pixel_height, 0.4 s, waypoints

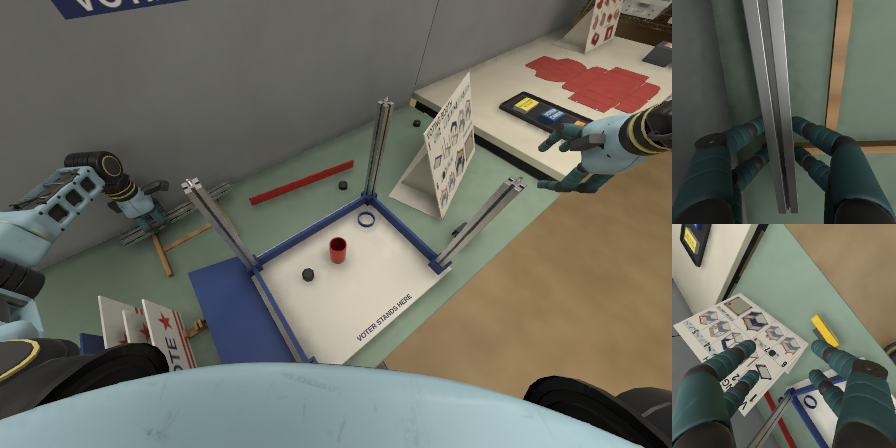R 426 297 335, 11 85 52, -6 52 -85, 56, tips 19 -37 131, 19 36 131, -19 36 131, -19 -36 131. L -533 563 381, -1 100 1, 59 1 -81, 19, tips 19 12 130, 19 -22 131, -19 -19 131, -19 16 130. Base. Camera 608, 0 83 56, 100 0 0

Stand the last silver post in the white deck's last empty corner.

R555165311500500500501t500499500i500500500m500500500r500499500 L156189168519550493486t500476486i500540476m500541473r500461474 B500500500
